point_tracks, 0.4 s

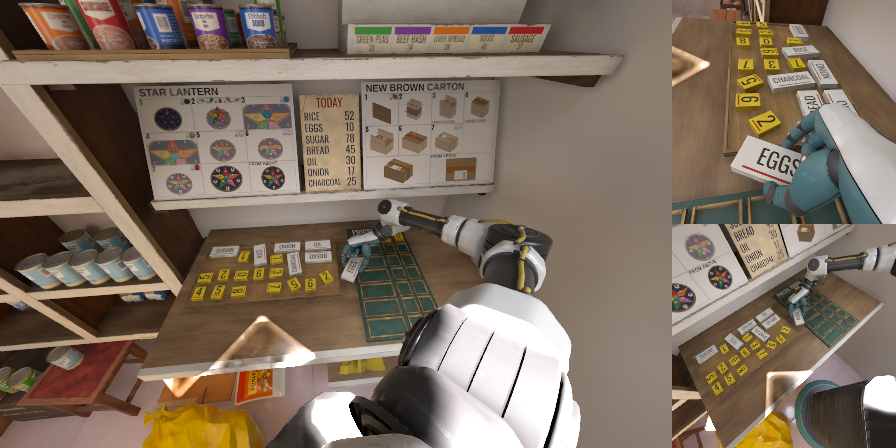R 57 143 761, -20 95 24, -92 -26 28, 25, tips 15 19 124, 15 74 125, 6 45 63, -10 43 55, -22 42 51. Base. Head -45 40. Camera 660, 0 -76 -65
0: (359.7, 231.7, 0.733)
1: (358.1, 267.1, 0.755)
2: (345.6, 262.9, 0.768)
3: (0.015, 0.019, 0.124)
4: (0.015, 0.074, 0.125)
5: (0.006, 0.045, 0.063)
6: (-0.010, 0.043, 0.055)
7: (-0.022, 0.042, 0.051)
base: (0.000, 0.000, 0.000)
head: (-0.785, 0.699)

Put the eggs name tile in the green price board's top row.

0: (357.3, 225.2, 0.758)
1: (348.7, 257.6, 0.787)
2: (342.1, 253.3, 0.802)
3: (0.016, 0.031, 0.122)
4: (0.017, 0.062, 0.123)
5: (0.006, 0.044, 0.063)
6: (-0.011, 0.044, 0.055)
base: (0.000, 0.000, -0.001)
